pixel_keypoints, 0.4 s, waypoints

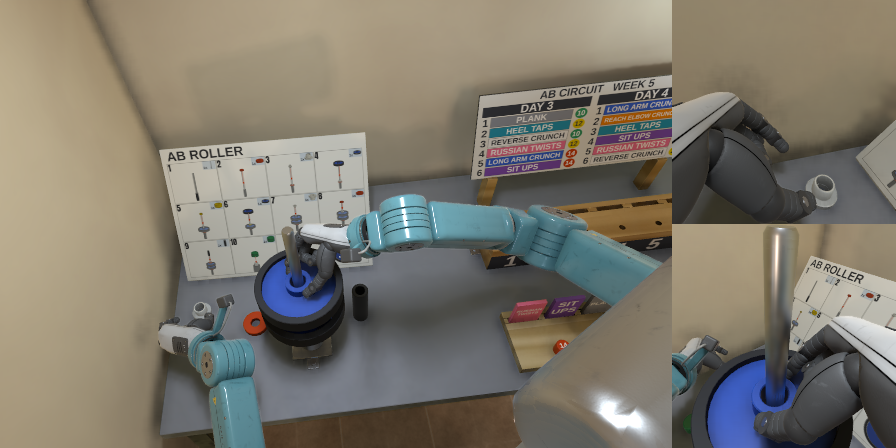R -62 91 770, -45 79 41, -60 -61 52, 24, tips 15 18 124, 14 70 125, 7 44 63. L -286 188 914, -5 -14 99, 99 -12 3, 31, tips 15 -15 124, 15 -79 125, 7 -43 74. Base. Camera 1683, -5 -63 -78

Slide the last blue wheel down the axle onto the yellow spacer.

R494493499467588504457570494t500505499i501495499m500500500 L340673521368635518347639518t500495500i500505500m500500500 B500500500
